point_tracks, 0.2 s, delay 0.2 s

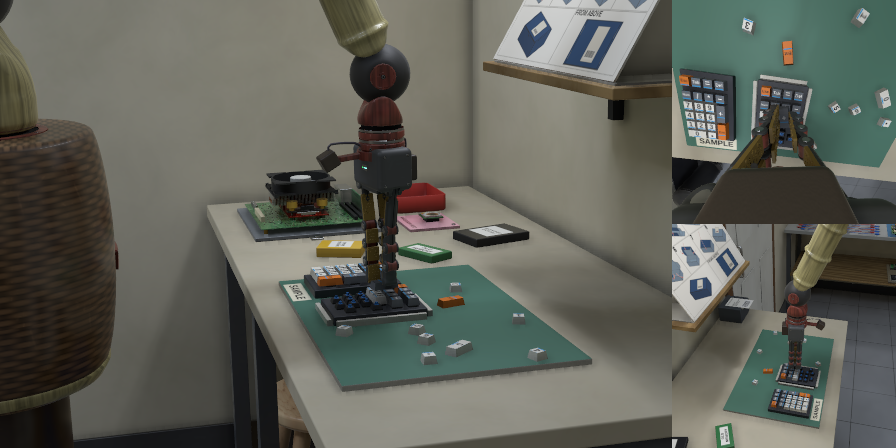R 70 65 1533, 4 97 24, 38 20 -90, 15. Base. Camera 483, -3 -97 -23
0: (381.8, 185.9, 1.504)
1: (378.9, 265.6, 1.548)
2: (389.3, 271.5, 1.517)
base: (0.000, 0.000, 0.000)

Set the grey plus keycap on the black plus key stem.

0: (375.2, 193.9, 1.483)
1: (374.4, 274.8, 1.526)
2: (380.3, 280.9, 1.494)
